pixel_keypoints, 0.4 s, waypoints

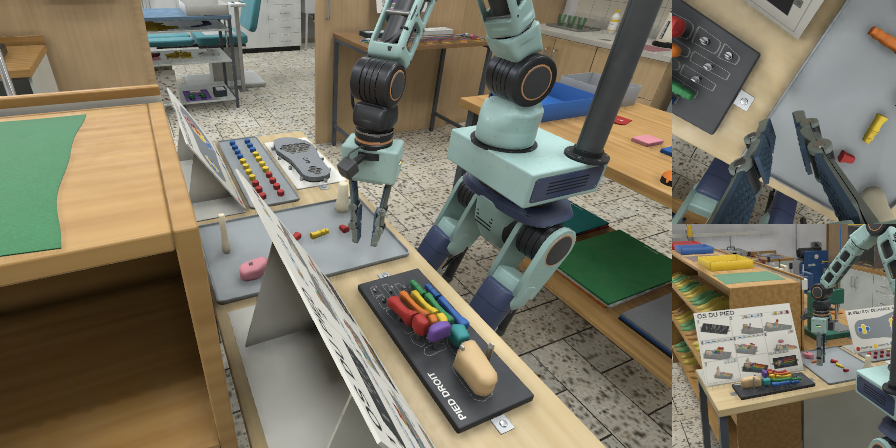R 58 16 803, -3 84 55, -95 -19 24, 24. Base. Camera 1389, 3 -83 -55

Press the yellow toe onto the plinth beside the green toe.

R500406573505493560490481577 B500500500
